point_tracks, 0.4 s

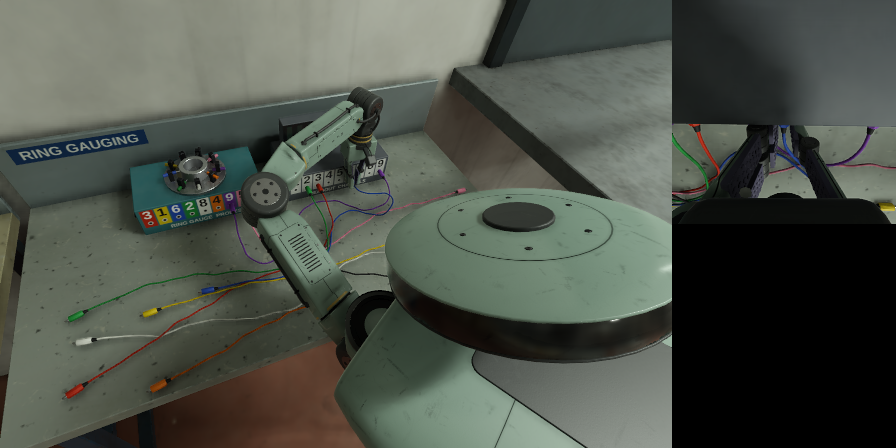R 51 -132 1083, -8 65 75, 91 -25 32, 13. Base. Camera 792, 8 -64 -76
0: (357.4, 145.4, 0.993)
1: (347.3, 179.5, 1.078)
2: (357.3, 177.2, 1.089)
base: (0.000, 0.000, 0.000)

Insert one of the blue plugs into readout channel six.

0: (357.7, 145.2, 0.992)
1: (345.9, 179.9, 1.075)
2: (359.3, 176.7, 1.089)
